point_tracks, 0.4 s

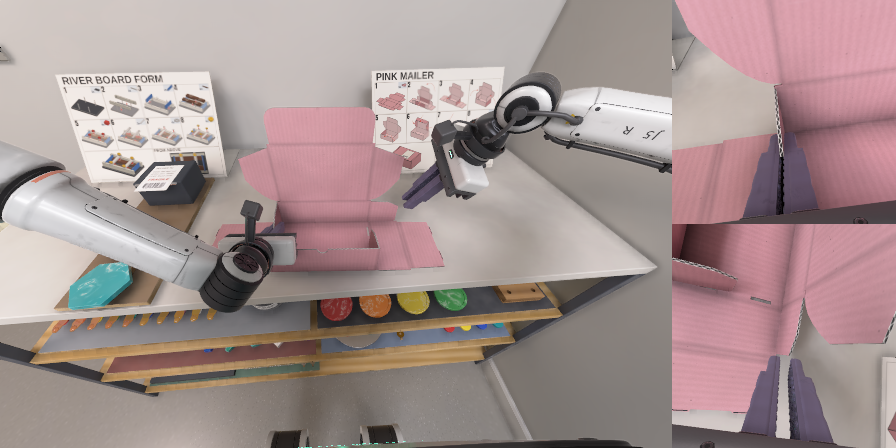R 171 -55 519, -32 41 86, -3 -91 42, 10. L -141 9 546, -2 -26 97, 100 -2 1, 2. Base. Camera 422, 0 -70 -72
0: (447.6, 167.1, 0.416)
1: (410.0, 205.0, 0.513)
2: (407.8, 193.6, 0.526)
10: (262.8, 243.9, 0.430)
11: (282.0, 226.6, 0.546)
12: (272.7, 226.8, 0.546)
base: (0.000, 0.000, 0.000)

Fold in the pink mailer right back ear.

0: (426.1, 177.6, 0.470)
1: (394.6, 208.1, 0.569)
2: (393.1, 197.6, 0.580)
10: (263.1, 245.5, 0.434)
11: (281.5, 228.2, 0.551)
12: (273.3, 228.4, 0.550)
